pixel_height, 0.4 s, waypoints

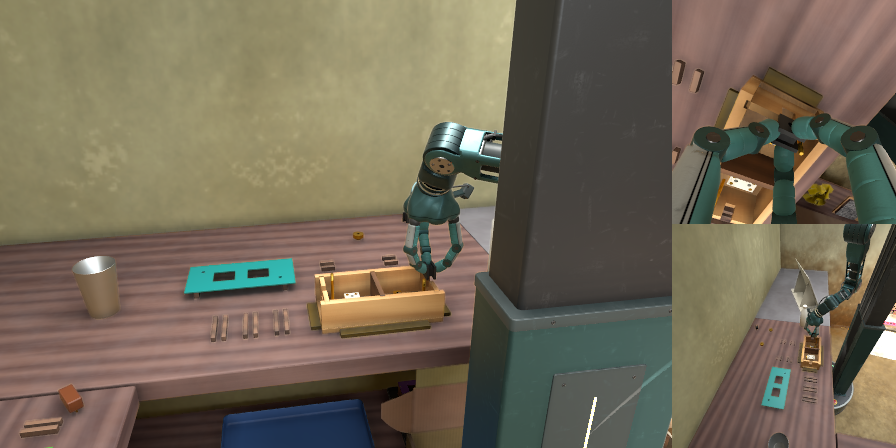R 159 444 848, 0 100 -2, 11 -1 -99, 14, tips 0 -13 151, 15 9 151, -13 8 152. Base. Camera 534, -1 39 92, 100 3 0

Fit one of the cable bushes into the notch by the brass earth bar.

R428266081499500499487t500511494i480491489m521492488 B500500500
